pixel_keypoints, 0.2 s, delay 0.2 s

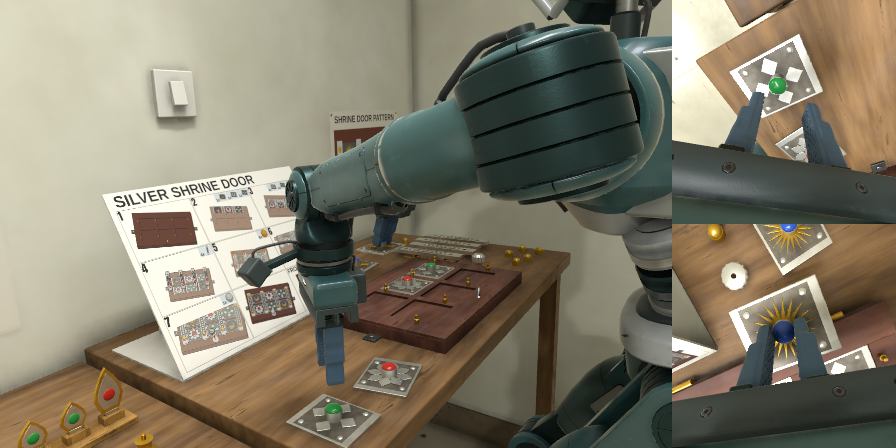R 103 33 1099, -18 87 46, 77 -17 62, 20. L -7 168 594, 5 97 22, -24 -20 95, 38. Base. Camera 359, -5 -98 -21

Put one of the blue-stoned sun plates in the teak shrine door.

R558460405541540414547537404 L487573496487699495498733495 B500500500
